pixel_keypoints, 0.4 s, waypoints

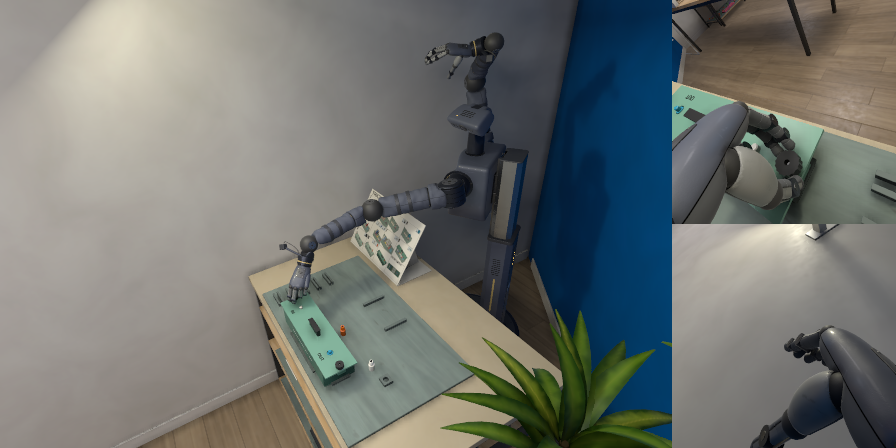R 418 -630 1653, -54 50 68, -84 -37 -39, 96, tips 15 -12 123, 21 106 124, 4 106 125, -13 107 122, -28 104 102. L -167 293 1646, -11 82 57, 23 -53 81, 29, tips 15 -25 125, 24 -68 126, 6 -68 125, -10 -40 66, -22 -39 59. Base. Camera 1219, -10 -84 -53

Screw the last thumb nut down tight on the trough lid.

R623233500t500500500 L459574499459603495456610505t501485496i499508498m500508498r500499498l501500498 B500500500
